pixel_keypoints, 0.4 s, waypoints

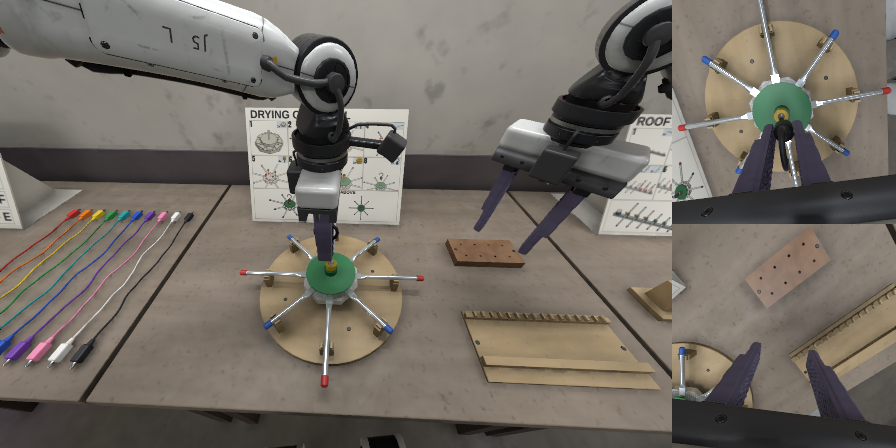R 282 16 377, 1 73 69, 68 50 -54, 60. L -18 41 399, 0 73 68, -8 68 -73, 24. Base. Camera 1221, 0 -73 -68

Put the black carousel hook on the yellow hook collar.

R711418500641495500692532500 L492458526493545544492532500 B500500500
